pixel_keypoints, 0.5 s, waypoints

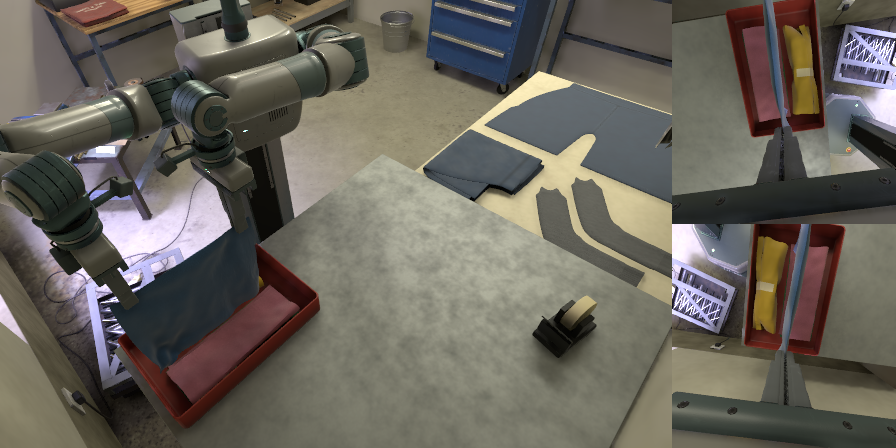R -358 127 736, 5 68 73, 71 49 -50, 2. L -191 0 843, 5 68 73, -72 -49 50, 3. Base. Camera 887, -5 -68 -73

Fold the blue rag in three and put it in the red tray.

R265547518293604518300619515 L390434516400495516408505513 B500500500
